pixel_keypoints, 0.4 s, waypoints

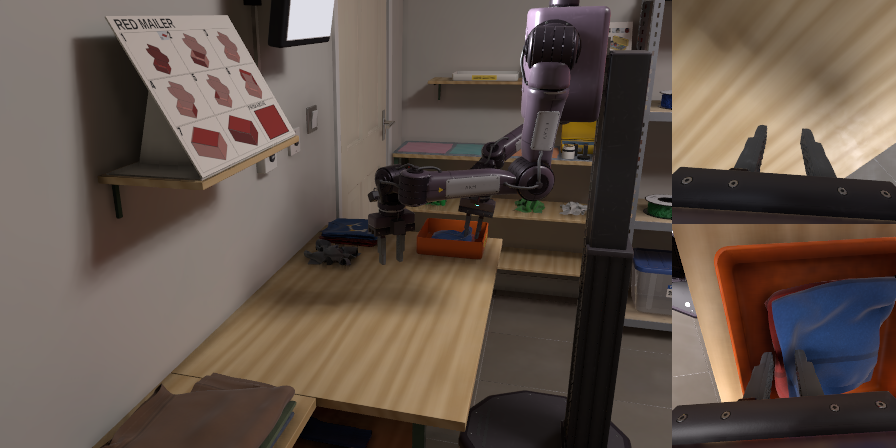R 447 32 2032, -11 93 35, -95 -21 25, 24. L 141 87 1579, 2 95 32, 93 -14 35, 38. Base. Camera 1512, -2 -95 -32

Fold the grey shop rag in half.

R640439490643494489627490490 L554483500564546500544552500 B500500500
